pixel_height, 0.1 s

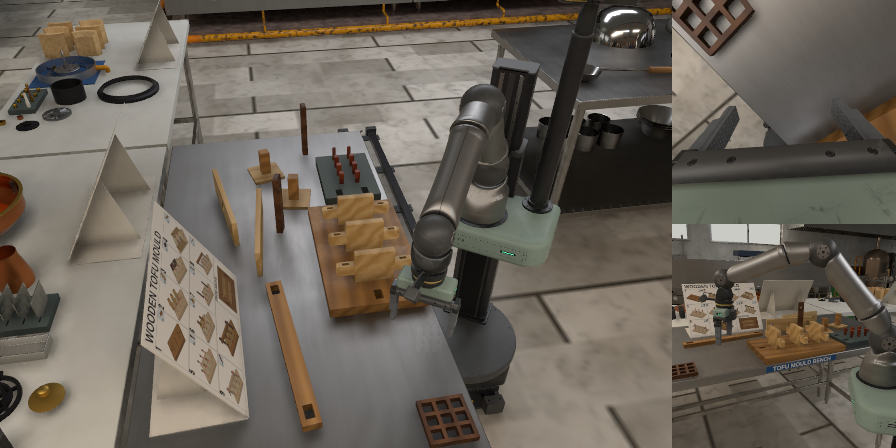R 172 853 778, -2 100 -4, -91 0 41, 110. Base. Camera 969, 0 61 79, 100 1 0

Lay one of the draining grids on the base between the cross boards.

R428340104498477501501 B500500500
